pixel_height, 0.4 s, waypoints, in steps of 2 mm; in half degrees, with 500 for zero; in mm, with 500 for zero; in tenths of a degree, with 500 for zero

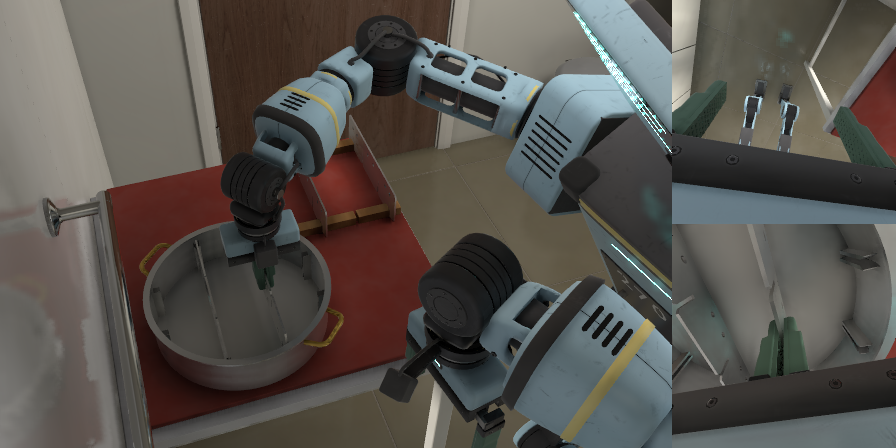R -117 919 782, 0 100 0, 95 0 31, 3. L 116 722 431, 0 100 0, -47 0 88, 110. Base. Camera 1805, 0 71 70, 100 0 0

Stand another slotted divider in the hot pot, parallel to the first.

R265288432500500500497 L446408542 B500500500
